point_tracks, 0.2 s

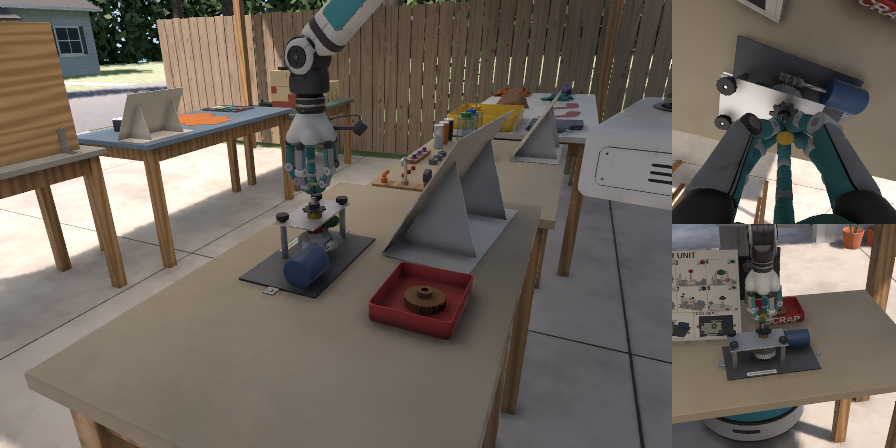R -45 -81 951, 3 93 37, -89 19 -41, 16, tips 0 -13 146, 15 -4 146, 10 14 146, -10 14 146, -14 -5 147. Camera 438, -3 -93 -37
0: (310.3, 125.7, 0.906)
1: (321.0, 182.5, 0.958)
2: (305.2, 185.3, 0.943)
3: (0.000, -0.013, 0.146)
4: (0.015, -0.004, 0.146)
5: (0.010, 0.014, 0.146)
6: (-0.010, 0.014, 0.146)
7: (-0.014, -0.005, 0.147)

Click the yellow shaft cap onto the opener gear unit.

0: (310.4, 125.9, 0.906)
1: (317.7, 183.2, 0.956)
2: (308.2, 184.8, 0.947)
3: (0.000, 0.000, 0.139)
4: (-0.003, 0.001, 0.135)
5: (-0.003, -0.003, 0.135)
6: (0.001, -0.002, 0.135)
7: (0.005, 0.002, 0.135)
